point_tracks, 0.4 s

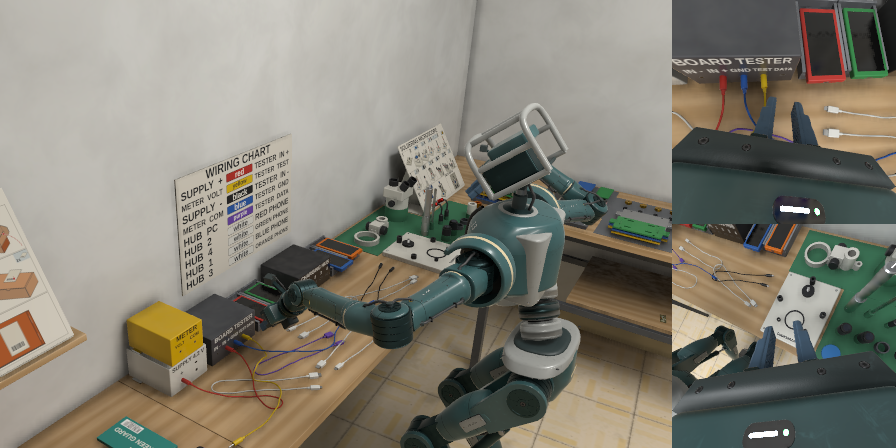R 456 -104 2211, -70 67 26, -7 -42 90, 26. L -181 270 1767, -48 48 73, 73 -23 64, 23. Base. Camera 1087, 4 -90 -43
0: (497.1, 167.5, 2.180)
1: (471.8, 194.7, 2.191)
2: (468.3, 189.5, 2.232)
10: (287.2, 305.7, 1.680)
11: (274.3, 320.4, 1.781)
12: (261.7, 325.6, 1.754)
base: (0.000, 0.000, 0.000)

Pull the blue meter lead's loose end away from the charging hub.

10: (309.1, 292.9, 1.732)
11: (308.4, 309.2, 1.840)
12: (293.5, 310.2, 1.828)
